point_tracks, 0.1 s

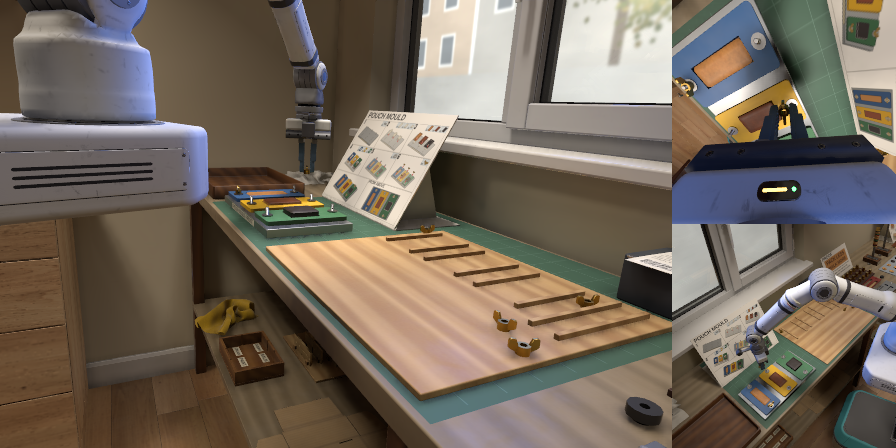R -74 -145 1181, -5 97 24, 100 3 7, 15. Base. Camera 270, 5 -97 -24
0: (307.7, 118.4, 1.153)
1: (299.2, 166.2, 1.180)
2: (312.8, 166.7, 1.183)
base: (0.000, 0.000, 0.000)

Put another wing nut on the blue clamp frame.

0: (300.0, 117.7, 1.202)
1: (295.0, 163.6, 1.231)
2: (302.5, 164.0, 1.231)
